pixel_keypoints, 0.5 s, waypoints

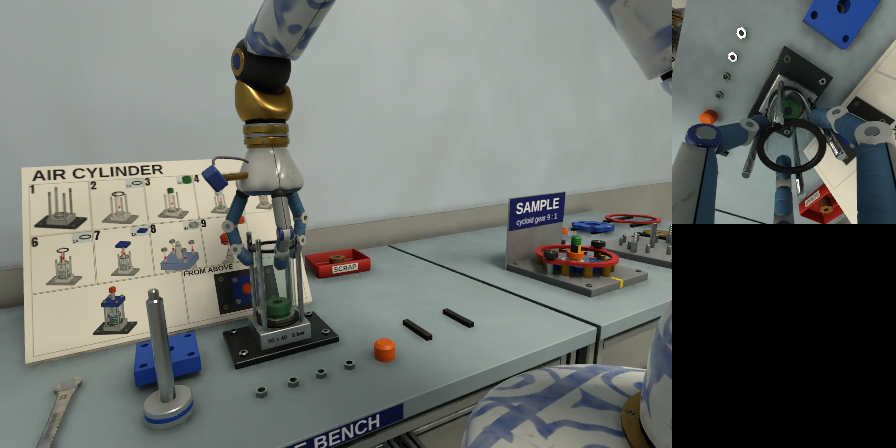R -86 44 528, 3 98 19, -43 -16 89, 51, tips 0 -25 146, 33 18 146, -33 18 146. Base. Camera 1126, -4 -98 -20

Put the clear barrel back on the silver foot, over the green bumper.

R433432504446568517434552492t500509497i484492495m517493495 B500500500
